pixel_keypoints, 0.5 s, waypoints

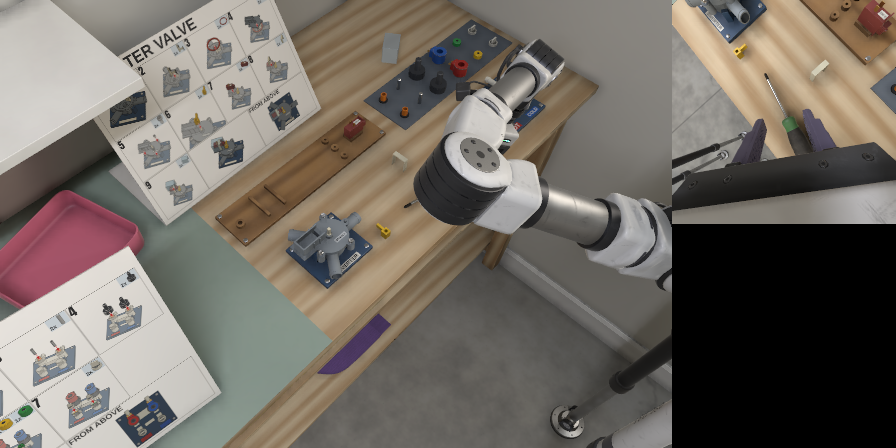R 226 -123 1090, -45 60 66, -29 -80 53, 52. Base. Camera 931, 0 -55 -84

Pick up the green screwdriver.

R682318558654410542631374537 B500500500
